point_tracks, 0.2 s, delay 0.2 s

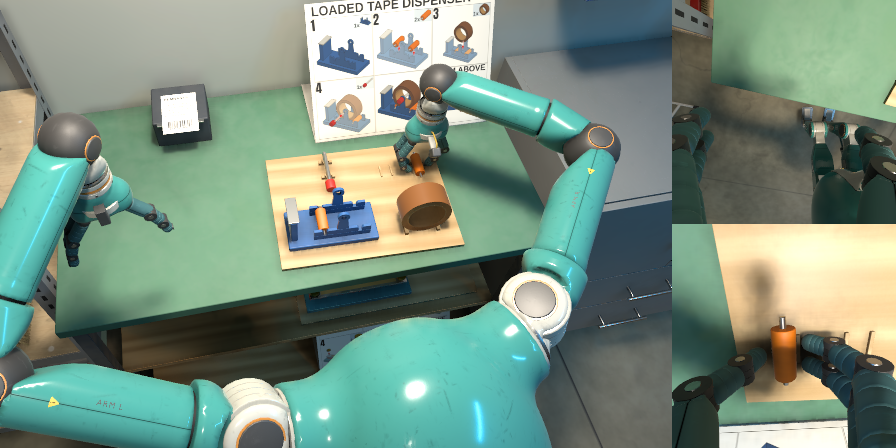R 182 -138 1304, -5 54 84, -98 13 -14, 31, tips 0 -25 146, 12 24 147, -12 24 147. L -343 24 932, -4 54 84, 92 -30 24, 126, tips 0 75 145, 12 -74 147, -12 -74 147. Base. Camera 1038, 4 -54 -84
0: (426.8, 123.9, 1.204)
1: (428.3, 159.6, 1.308)
2: (406.0, 162.2, 1.301)
3: (0.000, -0.025, 0.146)
4: (0.012, 0.024, 0.147)
5: (-0.012, 0.024, 0.147)
10: (96.0, 193.8, 0.832)
11: (164.3, 224.2, 0.950)
12: (70.9, 252.6, 0.914)
13: (0.000, 0.075, 0.145)
14: (0.012, -0.074, 0.147)
15: (-0.012, -0.074, 0.147)
base: (0.000, 0.000, 0.000)

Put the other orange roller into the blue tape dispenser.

0: (426.8, 123.8, 1.203)
1: (425.6, 159.9, 1.307)
2: (408.6, 161.9, 1.301)
3: (0.000, -0.019, 0.146)
4: (0.012, 0.017, 0.147)
5: (-0.012, 0.017, 0.147)
10: (96.0, 193.9, 0.832)
11: (164.2, 224.3, 0.950)
12: (70.9, 252.7, 0.914)
